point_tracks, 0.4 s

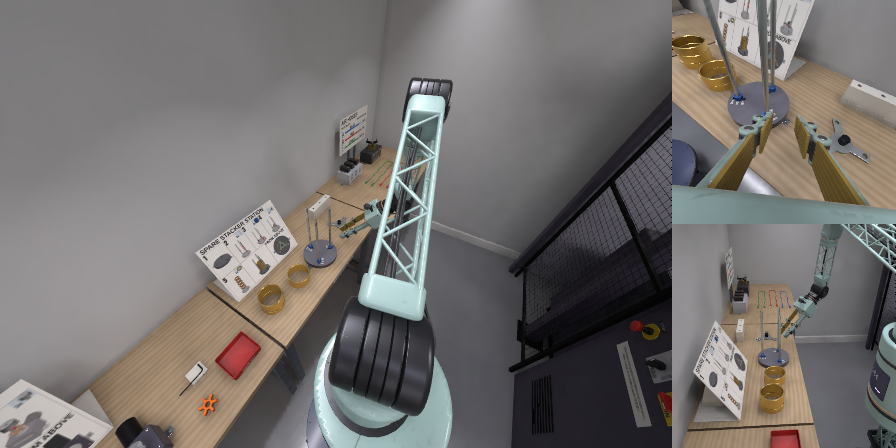R 43 40 1216, -76 44 48, 5 -69 72, 45. Camera 987, 0 -72 -70
0: (360.9, 220.4, 1.158)
1: (342.8, 234.7, 1.192)
2: (343.1, 226.2, 1.239)

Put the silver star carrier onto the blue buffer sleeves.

0: (358.9, 206.9, 1.231)
1: (342.8, 221.5, 1.270)
2: (343.1, 213.9, 1.316)
